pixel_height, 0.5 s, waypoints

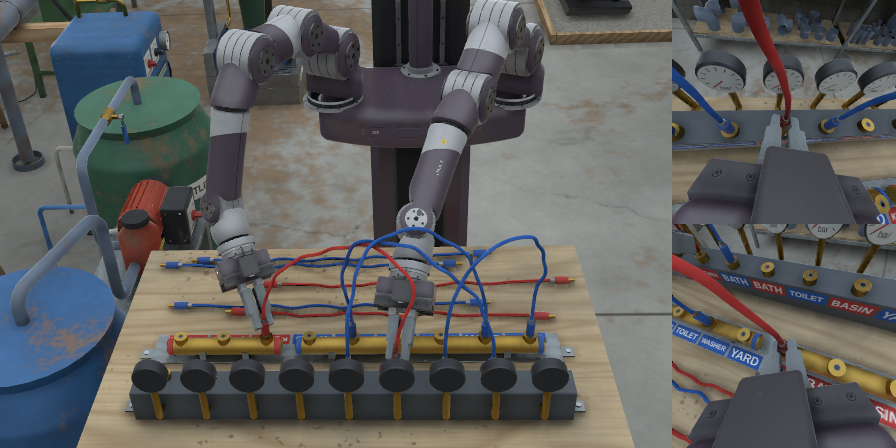R -187 1012 1170, 31 68 -66, -90 -1 -44, 11. L 47 980 1036, -19 61 -77, -97 1 25, 13. Base. Camera 1084, -3 57 82, 100 5 0

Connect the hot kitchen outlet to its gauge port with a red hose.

R263327053504480502489 L397362081505480500487 B500500500
